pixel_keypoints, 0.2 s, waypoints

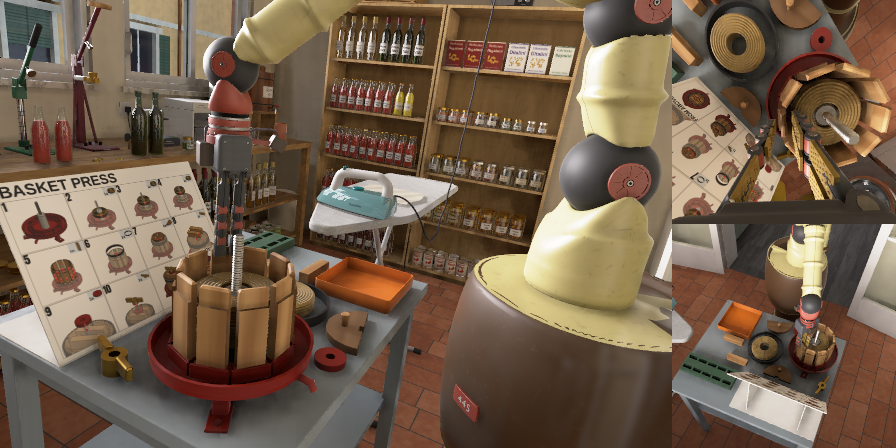R -186 27 739, -11 95 29, 45 30 -84, 26. Base. Camera 460, 11 -95 -29

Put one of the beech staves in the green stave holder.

R391434507385530507391545507 B500500500
